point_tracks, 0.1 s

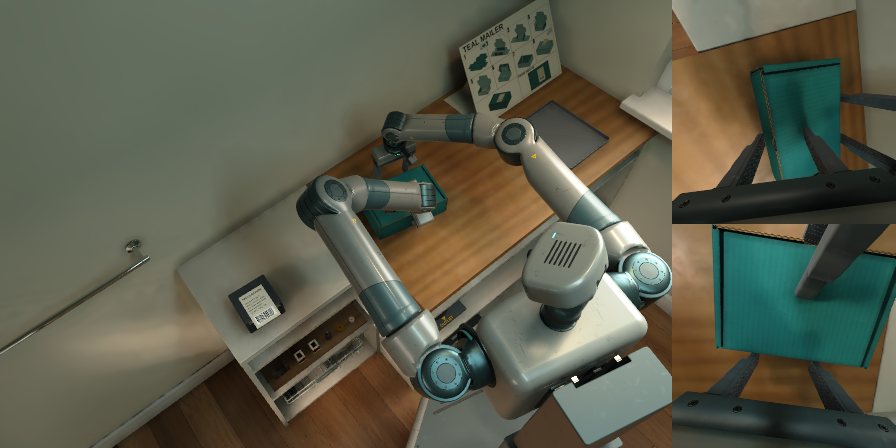R 180 -160 1755, 4 45 89, -91 39 -16, 90. L 232 -44 1667, 2 10 99, -40 -91 10, 71. Base. Camera 1455, -9 -54 -84
0: (392.3, 153.5, 1.648)
1: (405.1, 167.9, 1.764)
2: (375.1, 180.5, 1.747)
10: (414.7, 203.5, 1.548)
11: (403.6, 195.5, 1.672)
12: (415.8, 222.0, 1.663)
base: (0.000, 0.000, 0.000)

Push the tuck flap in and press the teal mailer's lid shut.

10: (414.5, 204.4, 1.551)
11: (403.7, 196.9, 1.676)
12: (415.9, 223.0, 1.666)
